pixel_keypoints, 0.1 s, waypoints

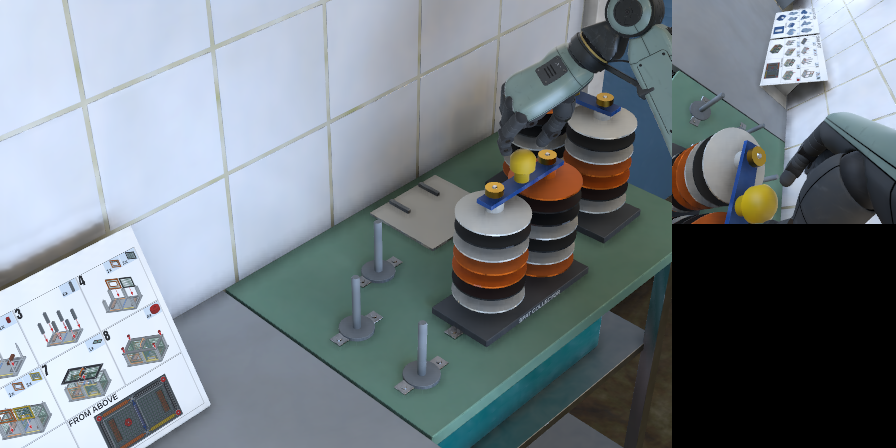R 291 -125 1706, -9 57 82, -94 23 -27, 25, tips 19 25 149, 19 87 150, 8 53 79, -14 51 70. Base. Camera 1213, -3 -81 -59

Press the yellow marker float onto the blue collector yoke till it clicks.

R695255500693330501660341499t501491500i500509500m500500510r500498509 B500500500
